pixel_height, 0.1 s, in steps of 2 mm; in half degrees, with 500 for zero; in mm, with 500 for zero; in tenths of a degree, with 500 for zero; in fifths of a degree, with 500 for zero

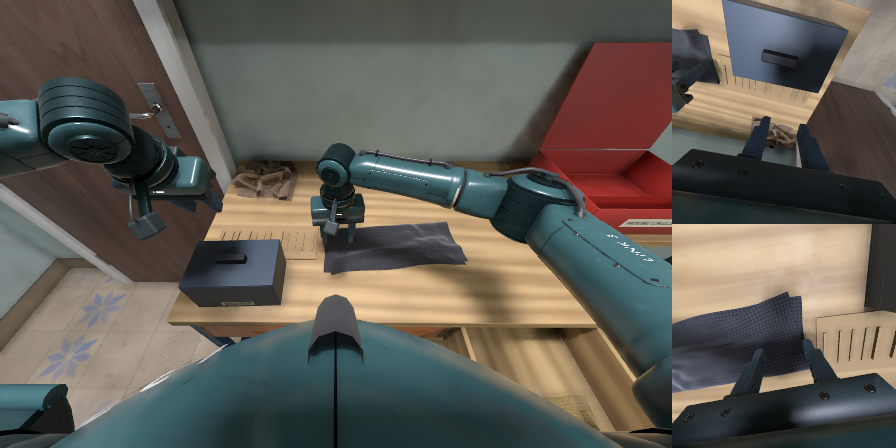R 4 460 359, 1 100 -1, -100 1 -9, 52. L -240 301 309, 0 92 40, -100 0 0, 38. Base. Head 0 49. Camera 1297, 0 75 66, 100 0 0

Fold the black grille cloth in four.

R333238417500500500500 L198204498500500500500 B500500500
